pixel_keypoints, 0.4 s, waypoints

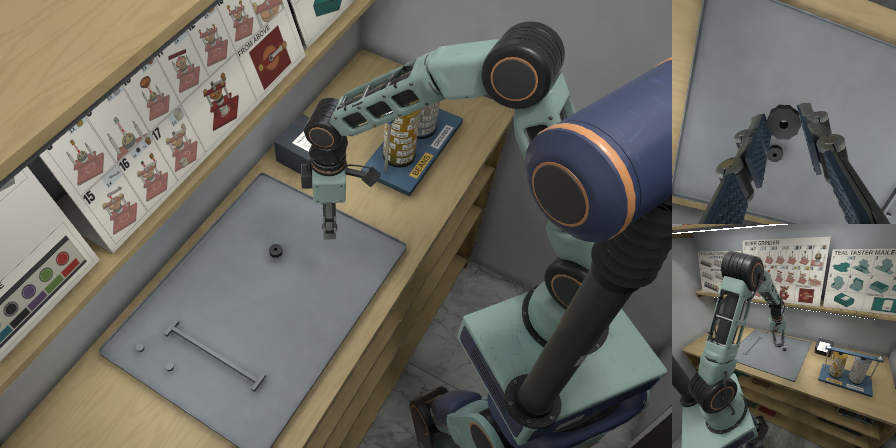R -14 -2 1322, 0 59 80, 3 80 -59, 31. Base. Camera 1252, 0 -59 -81

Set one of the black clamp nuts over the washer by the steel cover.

R524340528524390525522413529 B500500500
